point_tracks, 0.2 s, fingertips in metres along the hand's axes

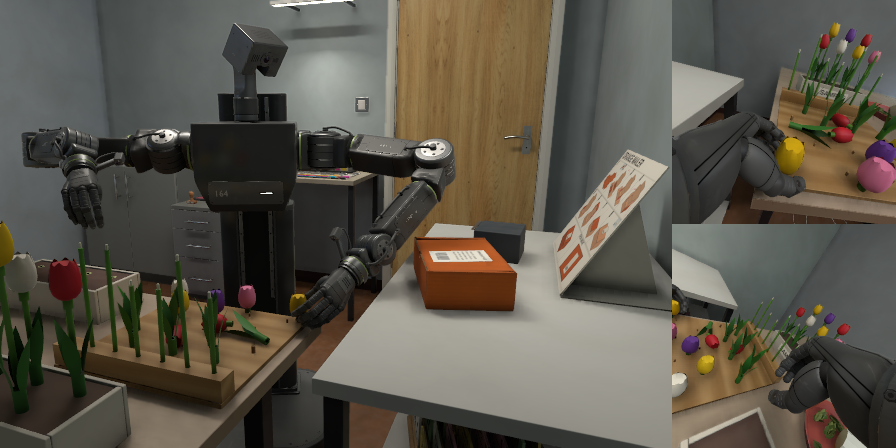R -469 -4 967, 25 97 4, 32 -5 -95, 18, tips 13 24 104, 18 54 105, 3 55 106, -10 55 102, -23 57 92. L -71 164 955, -82 56 14, 2 -22 97, 46, tips 13 -10 105, 17 -69 105, 4 -68 105, -10 -69 102, -23 -71 92. Base. Camera 413, 0 -97 -23
0: (81.0, 161.9, 0.963)
1: (98.9, 221.4, 0.985)
2: (96.1, 220.4, 0.949)
3 thumb: (0.013, 0.024, 0.104)
4 index: (0.018, 0.054, 0.105)
5 middle: (0.003, 0.055, 0.106)
6 ring: (-0.010, 0.055, 0.102)
7 little: (-0.023, 0.057, 0.092)
10: (349.4, 273.7, 0.938)
11: (300.2, 300.7, 0.987)
12: (297.2, 313.8, 0.923)
13 thumb: (0.013, -0.010, 0.105)
14 index: (0.017, -0.069, 0.105)
15 middle: (0.004, -0.068, 0.105)
16 ring: (-0.010, -0.069, 0.102)
17 little: (-0.023, -0.071, 0.092)
base: (0.000, 0.000, 0.000)

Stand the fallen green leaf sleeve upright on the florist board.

0: (81.1, 161.8, 0.963)
1: (99.0, 221.3, 0.985)
2: (96.2, 220.4, 0.949)
3 thumb: (0.012, 0.024, 0.104)
7 little: (-0.023, 0.056, 0.092)
10: (350.1, 271.8, 0.937)
11: (300.7, 298.9, 0.986)
12: (297.8, 311.8, 0.922)
14 index: (0.017, -0.068, 0.105)
15 middle: (0.004, -0.067, 0.105)
16 ring: (-0.010, -0.068, 0.102)
